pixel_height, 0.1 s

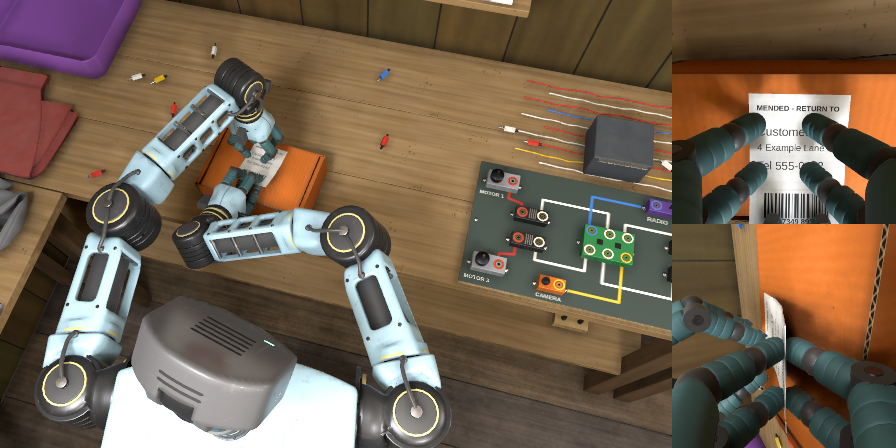R -218 1073 577, 31 47 83, -16 88 -44, 0, tips 19 -6 130, 19 6 130, -19 6 131, -19 -6 130. L -203 1069 649, -1 100 0, 94 0 -35, 22, tips 18 19 131, 19 -19 131, -19 -19 131, -19 19 131. Base. Camera 1181, -4 91 40, 100 4 0

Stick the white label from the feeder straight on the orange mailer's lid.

R249179108500500500501t500506498i500488494m500487494r500510496 L263153095500500500499i500500500m500500500r500499500 B500500500
